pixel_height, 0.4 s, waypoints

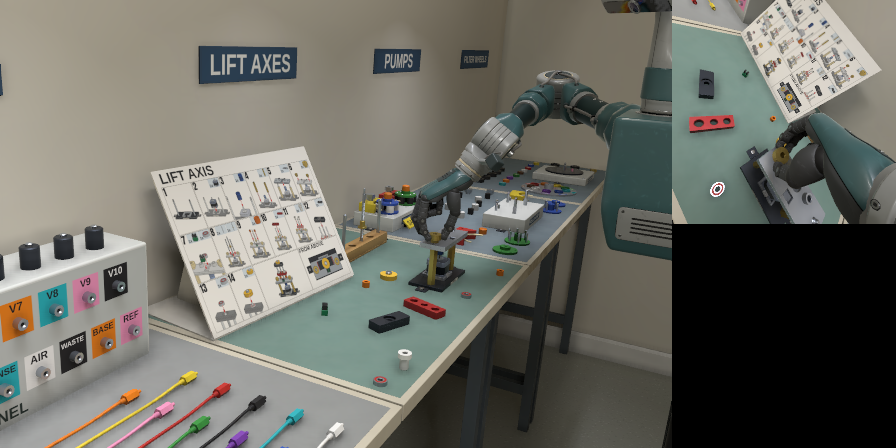R 226 386 1326, 2 100 0, -100 2 1, 18, tips 14 32 124, 24 64 125, 6 65 125, -10 40 60, -21 40 54. Base. Camera 504, 1 27 96, 100 -5 0

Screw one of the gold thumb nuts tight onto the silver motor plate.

R435234116501581501485t503513496i499493498m500495498r500501497l500501498 B500500500
